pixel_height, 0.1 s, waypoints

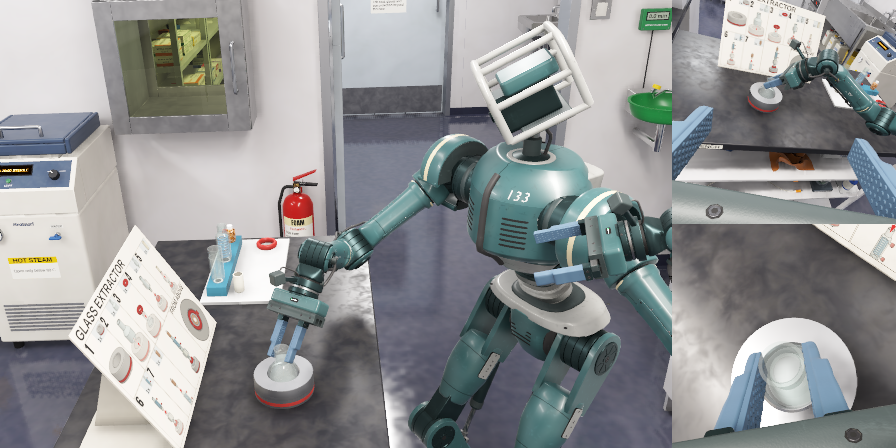R -131 798 1084, -35 74 -58, -86 0 51, 30. L 321 529 965, -91 33 27, 24 -12 96, 110. Base. Camera 887, -1 43 90, 100 3 0

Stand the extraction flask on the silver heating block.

R281354088500501500519 B500500500
